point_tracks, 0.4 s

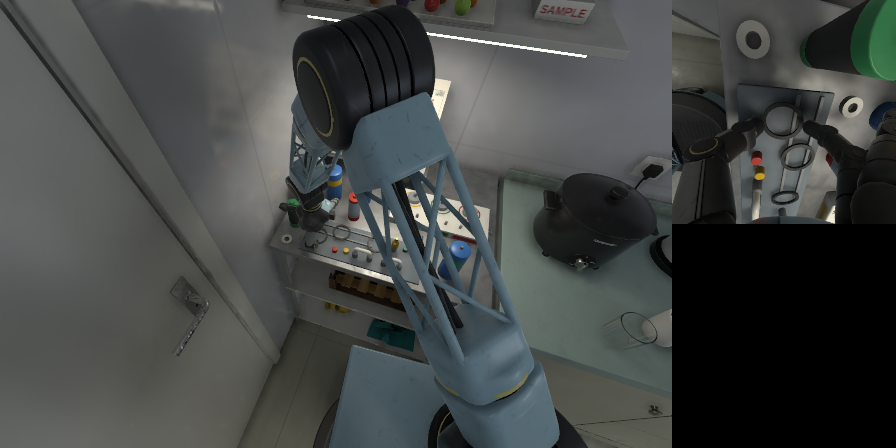R -59 27 1016, 5 46 88, 25 -86 44, 51, tips 0 -38 176, 30 125 157, 0 36 178, -30 125 157. Base. Camera 1674, 0 -59 -81
0: (313.1, 213.3, 0.910)
1: (314.2, 240.7, 1.000)
2: (320.1, 221.8, 1.031)
3: (0.000, -0.038, 0.176)
4: (0.030, 0.125, 0.157)
5: (0.000, 0.036, 0.178)
6: (-0.030, 0.125, 0.157)
base: (0.000, 0.000, 0.000)

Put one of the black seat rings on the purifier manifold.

0: (313.1, 213.8, 0.911)
1: (314.7, 239.6, 1.004)
2: (319.8, 223.5, 1.031)
3: (0.000, -0.032, 0.176)
5: (0.000, 0.030, 0.178)
